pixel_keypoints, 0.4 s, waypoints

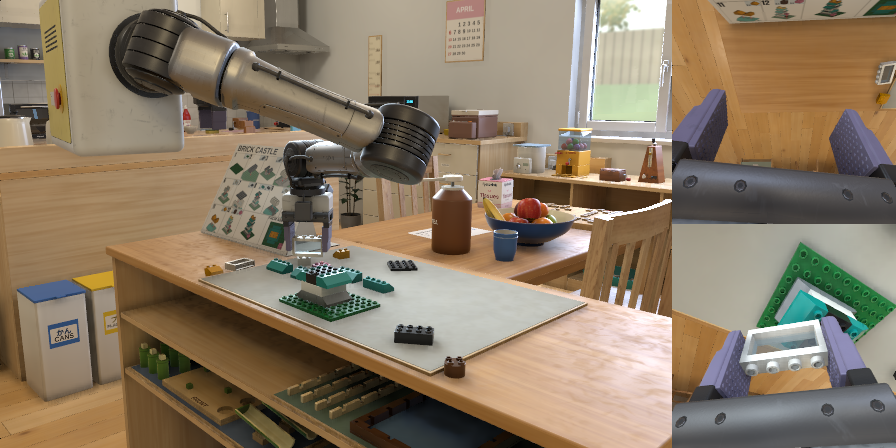R -56 40 1293, 1 98 20, 99 3 -17, 63. L -346 -278 1788, 1 98 20, 50 17 -85, 94. Base. Camera 413, -1 -98 -20

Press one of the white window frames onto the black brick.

R490438484478523496503530471 L375285500 B500500500
